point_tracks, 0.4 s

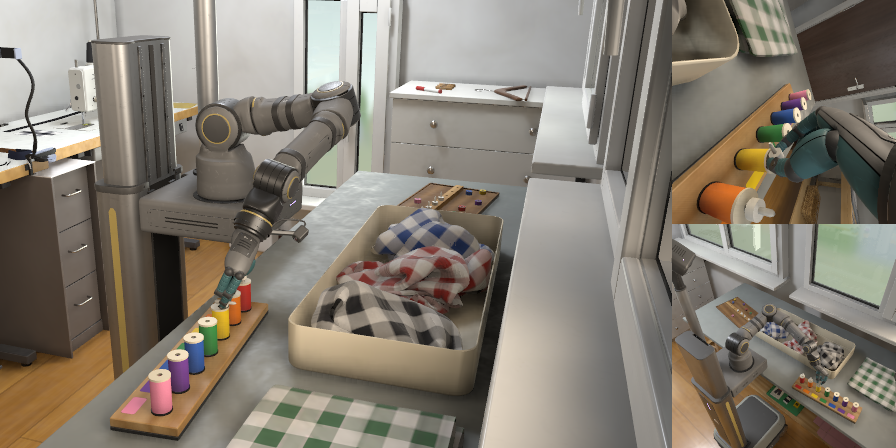R -182 125 1140, -39 85 36, -17 31 -93, 3, tips 13 28 104, 13 51 105, 6 37 60. Base. Camera 580, 2 -95 -32
0: (250.0, 237.8, 1.097)
1: (226.9, 296.0, 1.151)
2: (222.4, 302.0, 1.129)
3: (0.013, 0.028, 0.104)
4: (0.013, 0.051, 0.105)
5: (0.006, 0.037, 0.060)
base: (0.000, 0.000, 0.000)

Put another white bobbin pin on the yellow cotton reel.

0: (249.7, 230.9, 1.093)
1: (226.3, 290.1, 1.146)
2: (222.4, 295.1, 1.127)
3: (0.014, 0.041, 0.099)
4: (0.015, 0.038, 0.100)
5: (0.006, 0.037, 0.056)
